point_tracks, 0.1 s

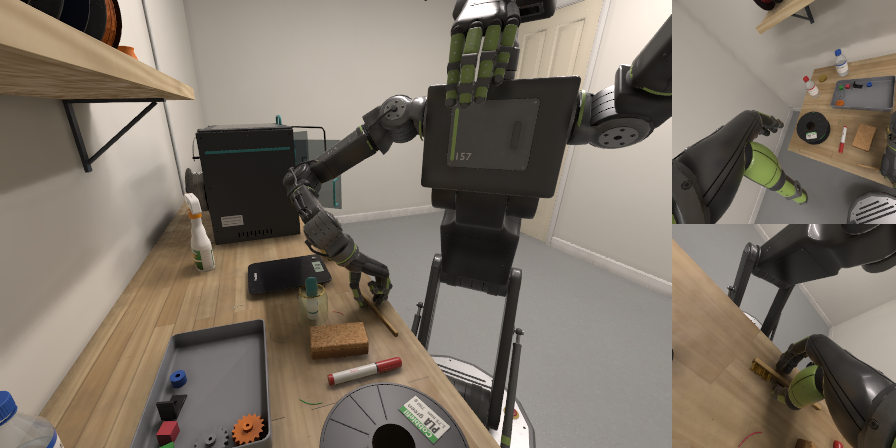R 80 181 714, 9 97 23, 92 -16 35, 24, tips 15 27 124, 24 66 125, 6 66 125, -10 40 66, -21 39 59. L 180 -179 428, 3 94 35, 48 -32 81, 96, tips 15 12 123, 21 -106 124, 4 -106 125, -13 -107 122, -28 -104 102. Camera 439, -3 -94 -35
0: (365.6, 251.5, 0.687)
1: (360.5, 301.7, 0.707)
2: (376.8, 297.0, 0.722)
3: (0.015, 0.027, 0.124)
4: (0.024, 0.066, 0.125)
5: (0.006, 0.066, 0.125)
6: (-0.010, 0.040, 0.066)
7: (-0.021, 0.039, 0.059)
10: (472.8, -3.9, 0.385)
11: (466.8, 98.1, 0.475)
12: (455.2, 96.5, 0.380)
13: (0.015, 0.012, 0.123)
14: (0.021, -0.106, 0.124)
15: (0.004, -0.106, 0.125)
16: (-0.013, -0.107, 0.122)
17: (-0.028, -0.104, 0.102)

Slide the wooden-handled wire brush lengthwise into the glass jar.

0: (365.7, 251.6, 0.687)
1: (361.9, 301.4, 0.708)
2: (375.6, 297.5, 0.721)
3: (0.015, 0.033, 0.124)
4: (0.024, 0.061, 0.125)
5: (0.006, 0.062, 0.126)
6: (-0.010, 0.041, 0.066)
10: (472.9, -4.1, 0.385)
11: (466.9, 97.9, 0.475)
12: (455.3, 96.3, 0.380)
